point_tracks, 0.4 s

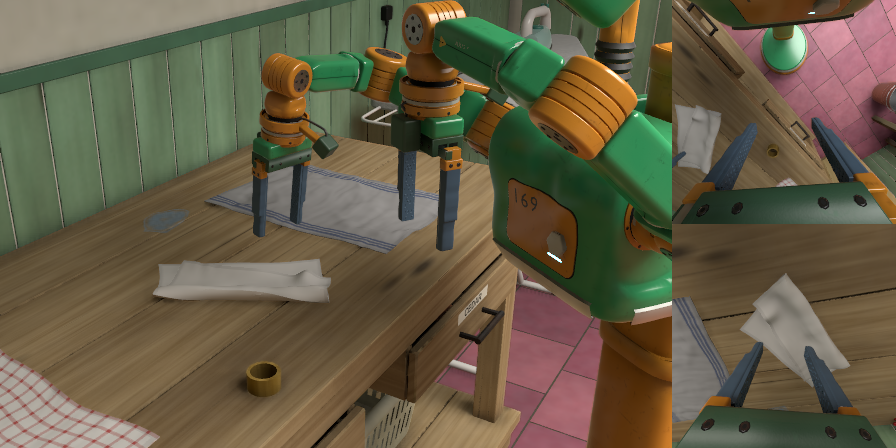R -87 -4 1210, -9 87 48, -72 28 -63, 60. L 104 0 942, 0 91 41, 40 38 -83, 80. Camera 1451, 0 -91 -41
0: (281.5, 147.3, 1.152)
1: (297.2, 213.2, 1.235)
2: (256.0, 227.9, 1.185)
10: (428.6, 124.6, 0.893)
11: (446.0, 240.0, 0.900)
12: (403.6, 207.8, 0.984)

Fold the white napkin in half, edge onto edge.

0: (283.1, 148.6, 1.155)
1: (295.8, 213.8, 1.240)
2: (259.2, 230.4, 1.183)
10: (428.7, 124.7, 0.892)
11: (446.0, 240.1, 0.900)
12: (403.5, 207.9, 0.983)
